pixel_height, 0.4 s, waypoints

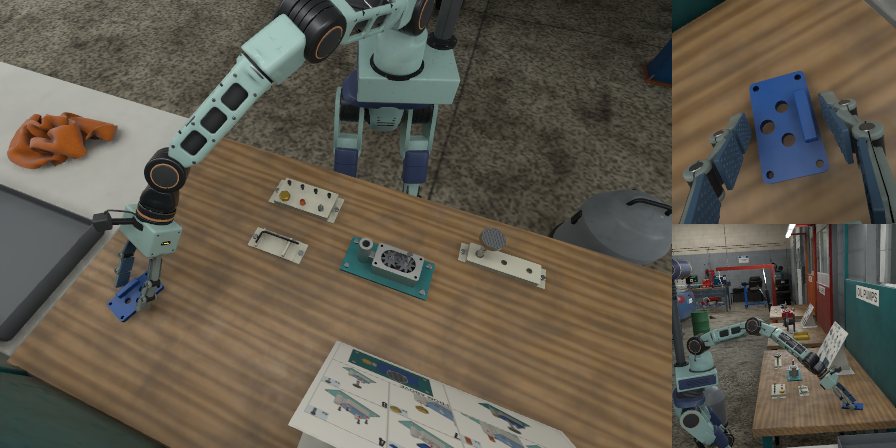R -416 655 238, -43 73 -53, -77 1 64, 69. Base. Camera 681, 1 85 52, 100 -1 0

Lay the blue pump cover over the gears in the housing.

R132289026500500500478
